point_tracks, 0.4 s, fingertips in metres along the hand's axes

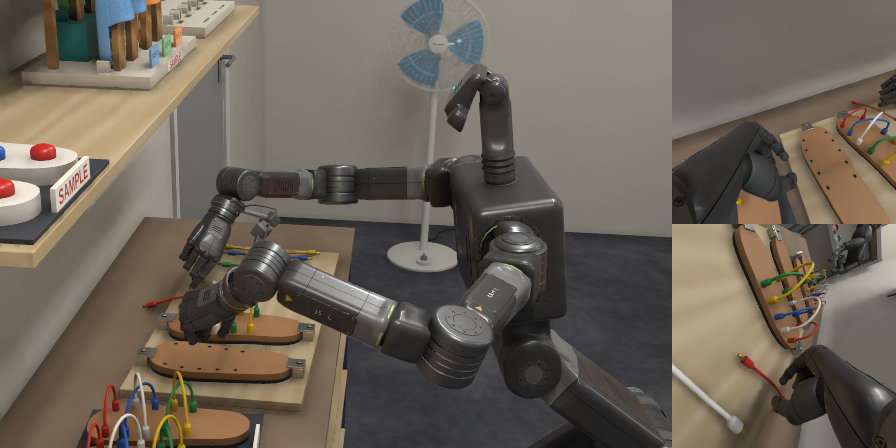R -293 117 2003, -50 80 33, -1 38 -92, 8, tips 15 30 124, 15 64 125, 6 43 74, -10 40 66, -21 39 59. L -208 178 1596, 2 65 76, 99 7 -8, 10, tips 15 -29 124, 15 -64 126, 6 -44 74, -10 -40 66, -21 -39 60. Base. Camera 911, 3 -93 -37
0: (221.0, 233.4, 1.963)
1: (195.1, 276.1, 2.016)
2: (193.2, 282.1, 1.989)
3 thumb: (0.015, 0.030, 0.124)
4 index: (0.015, 0.064, 0.125)
5 middle: (0.006, 0.043, 0.074)
6 ring: (-0.010, 0.040, 0.066)
7 little: (-0.021, 0.039, 0.059)
10: (200.7, 287.0, 1.505)
11: (218.5, 330.9, 1.595)
12: (200.9, 329.5, 1.597)
13 thumb: (0.015, -0.029, 0.124)
14 index: (0.015, -0.064, 0.126)
15 middle: (0.006, -0.044, 0.074)
16 ring: (-0.010, -0.040, 0.066)
17 little: (-0.021, -0.039, 0.060)
base: (0.000, 0.000, 0.000)

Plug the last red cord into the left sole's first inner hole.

0: (196.3, 243.5, 1.972)
1: (161.5, 277.6, 2.025)
2: (157.9, 283.3, 1.998)
6 ring: (-0.010, 0.040, 0.065)
10: (200.6, 286.9, 1.505)
11: (218.5, 330.8, 1.595)
12: (200.7, 329.4, 1.597)
13 thumb: (0.015, -0.030, 0.124)
14 index: (0.015, -0.065, 0.125)
15 middle: (0.006, -0.044, 0.075)
